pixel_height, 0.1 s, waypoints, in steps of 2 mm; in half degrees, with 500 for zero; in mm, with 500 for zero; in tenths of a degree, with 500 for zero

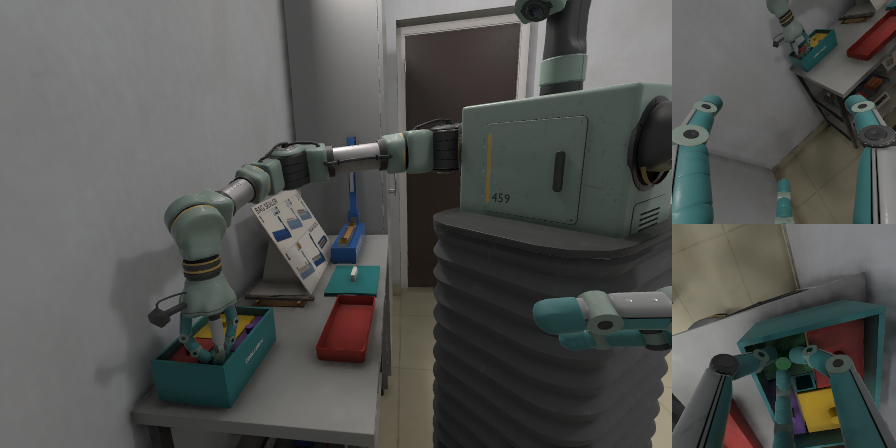R -234 351 521, 0 100 -2, -54 2 84, 17, tips 0 -17 146, 14 8 146, -14 7 146. L 159 167 182, -83 43 36, 44 10 89, 142, tips 0 82 147, 71 -41 147, -71 -41 147. Base. Camera 1279, -1 24 97, 100 6 0

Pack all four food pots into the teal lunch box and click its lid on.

R215353464500500500501t500499500i501500500m499500500 L599394556500500500500 B500500500
